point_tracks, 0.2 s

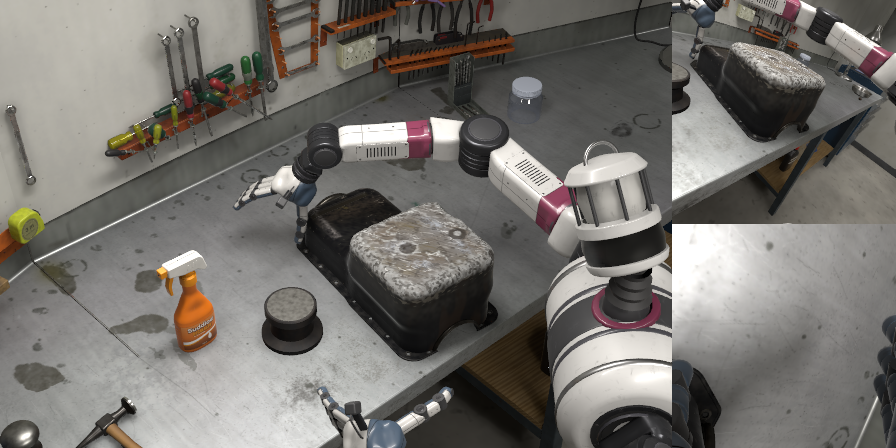R -140 -13 2129, -50 62 60, -82 -56 -11, 126, tips 0 -75 145, 23 74 147, 0 74 147, -23 74 147. L 80 271 1586, 20 -57 79, 93 -14 -34, 126, tips 0 102 125, 23 -100 130, 0 -100 130, -23 -100 130. Camera 1434, -2 -77 -64
0: (296.7, 181.2, 2.056)
1: (297.9, 236.0, 2.136)
2: (242.0, 197.9, 2.121)
3: (0.000, -0.075, 0.145)
4: (0.023, 0.074, 0.147)
5: (0.000, 0.074, 0.147)
6: (-0.023, 0.074, 0.147)
10: (371.8, 447.9, 1.491)
11: (428.3, 387.6, 1.561)
12: (342.5, 395.4, 1.611)
13: (0.000, 0.102, 0.125)
14: (0.023, -0.100, 0.130)
15: (0.000, -0.100, 0.130)
16: (-0.023, -0.100, 0.130)

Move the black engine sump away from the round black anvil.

0: (298.5, 181.2, 2.061)
1: (299.6, 235.9, 2.141)
2: (244.0, 197.7, 2.126)
14: (0.023, -0.102, 0.129)
15: (0.000, -0.102, 0.129)
16: (-0.023, -0.102, 0.129)
